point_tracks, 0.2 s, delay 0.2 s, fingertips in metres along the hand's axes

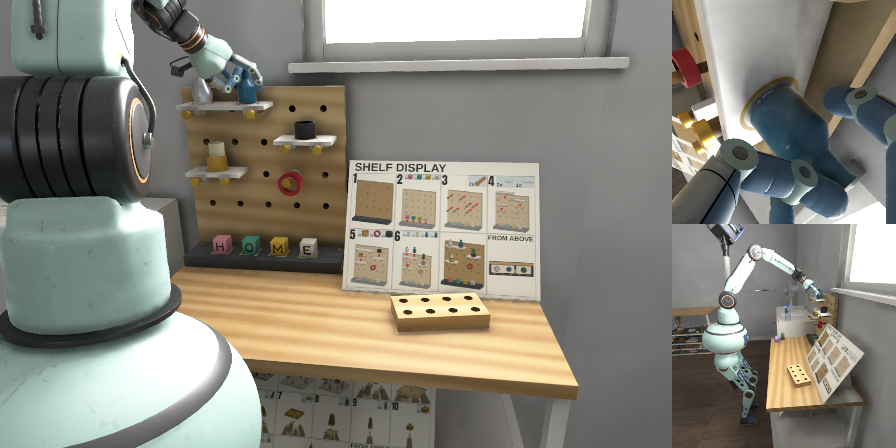R -213 -302 1099, 47 45 76, 42 -87 25, 55, tips 0 29 102, 34 18 148, -34 17 148. Base. Camera 502, -2 -94 -33
0: (206.1, 52.6, 1.008)
1: (233.9, 103.6, 1.089)
2: (249.3, 77.4, 1.108)
3 thumb: (0.000, 0.029, 0.102)
4 index: (0.034, 0.018, 0.148)
5 middle: (-0.034, 0.017, 0.148)
base: (0.000, 0.000, 0.000)

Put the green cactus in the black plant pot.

0: (203.5, 48.5, 1.000)
1: (231.8, 99.9, 1.082)
2: (247.0, 74.0, 1.101)
4 index: (0.033, 0.019, 0.147)
5 middle: (-0.032, 0.018, 0.147)
